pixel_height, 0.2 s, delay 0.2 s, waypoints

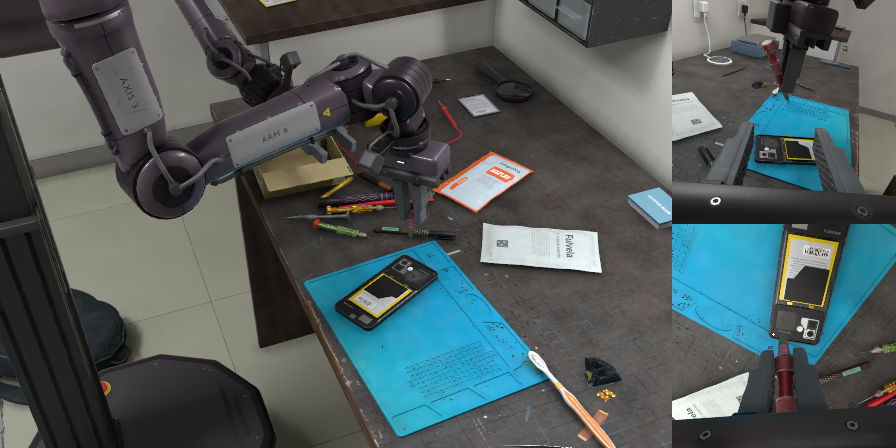R 83 720 949, 8 100 0, -86 7 51, 14. L -30 699 1100, 61 14 -78, -78 -6 -62, 49. Camera 863, -3 61 79, 100 4 0

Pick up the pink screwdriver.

R404189157516515496486 L359175142475480508485
